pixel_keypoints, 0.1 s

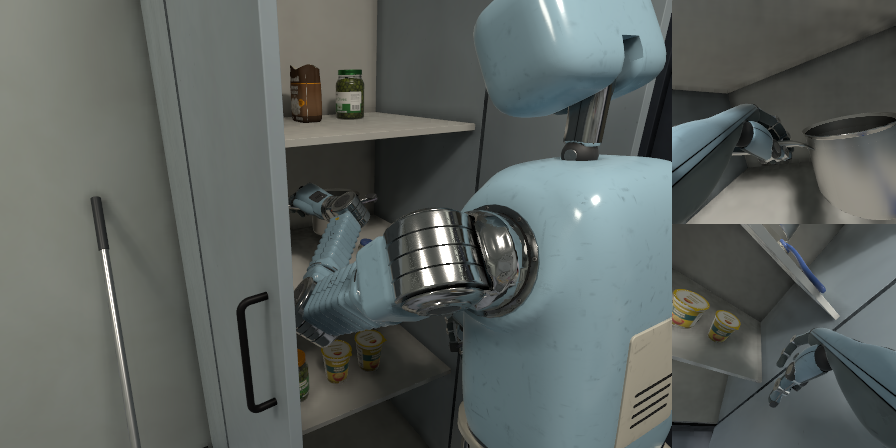R 311 304 1006, 7 90 43, -7 -43 90, 24, tips 17 52 128, 25 119 127, 5 67 95, -11 120 123, -27 130 106. L -70 -39 1127, -2 53 85, 69 62 -37, 0, tips 17 -85 123, 24 -96 126, 6 -93 126, -11 -94 122, -27 -113 107. Camera 1373, -2 -94 -34

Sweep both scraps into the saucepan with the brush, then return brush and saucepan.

R625621499626690496619669503t500499499i501500500m500500500r500500500l500500500 L471438503476481502469472504t501493497i499505498m500501500r500499500l500500500
